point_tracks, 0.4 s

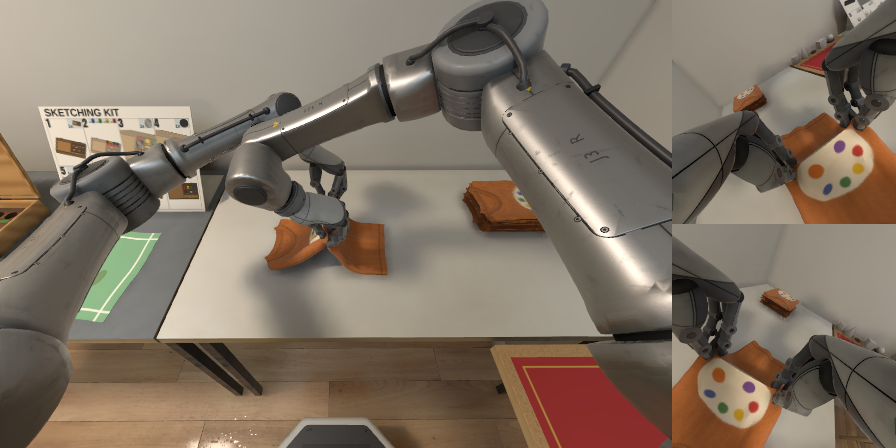R -18 21 586, 1 57 82, 100 -8 4, 1, tips 17 40 135, 27 54 136, 7 59 136, -11 52 132. L -19 -66 677, 2 79 62, -100 -4 8, 0, tips 17 -40 135, 26 -55 136, 6 -58 135, -11 -52 131. Base. Head 0 46. Camera 559, 0 -69 -72
0: (324.4, 198.0, 0.488)
1: (322.4, 232.8, 0.586)
2: (331.4, 232.0, 0.587)
3: (0.017, 0.040, 0.135)
4: (0.027, 0.054, 0.136)
5: (0.007, 0.059, 0.136)
6: (-0.011, 0.052, 0.132)
10: (326.1, 154.3, 0.603)
11: (324.1, 197.7, 0.678)
12: (331.7, 197.9, 0.676)
13: (0.017, -0.040, 0.135)
14: (0.026, -0.055, 0.136)
15: (0.006, -0.058, 0.135)
16: (-0.011, -0.052, 0.131)
base: (0.000, 0.000, 0.000)
head: (0.001, 0.805)

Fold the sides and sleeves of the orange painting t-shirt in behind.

0: (323.9, 196.9, 0.486)
1: (322.2, 232.0, 0.584)
2: (331.0, 231.2, 0.585)
3: (0.019, 0.060, 0.128)
4: (0.023, 0.043, 0.131)
5: (0.006, 0.053, 0.133)
6: (-0.011, 0.052, 0.131)
10: (326.2, 153.1, 0.601)
11: (324.2, 196.8, 0.676)
12: (331.8, 197.0, 0.674)
13: (0.019, -0.059, 0.128)
14: (0.022, -0.042, 0.131)
15: (0.006, -0.052, 0.132)
16: (-0.011, -0.053, 0.131)
